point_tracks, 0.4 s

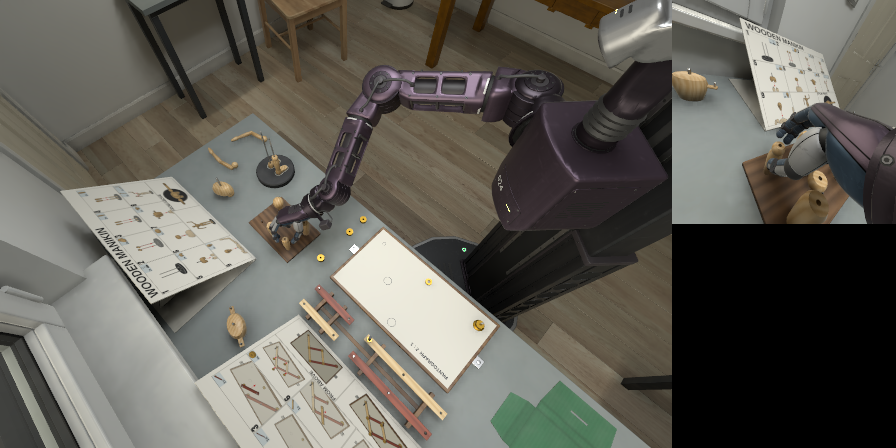R -136 40 898, -21 74 64, -98 -19 -10, 29, tips 13 19 104, 20 61 105, 5 61 106, -8 34 55, -18 33 50. Base. Camera 1606, -2 -46 -89
0: (290.2, 203.3, 0.821)
1: (293.8, 239.3, 0.901)
2: (275.7, 235.9, 0.896)
3: (0.013, 0.019, 0.104)
4: (0.020, 0.061, 0.105)
5: (0.005, 0.061, 0.106)
6: (-0.008, 0.034, 0.055)
7: (-0.018, 0.033, 0.050)
base: (0.000, 0.000, 0.000)

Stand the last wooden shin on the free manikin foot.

0: (291.4, 206.4, 0.835)
1: (294.9, 241.5, 0.915)
2: (277.0, 238.2, 0.910)
3: (0.013, 0.018, 0.104)
7: (-0.017, 0.033, 0.050)
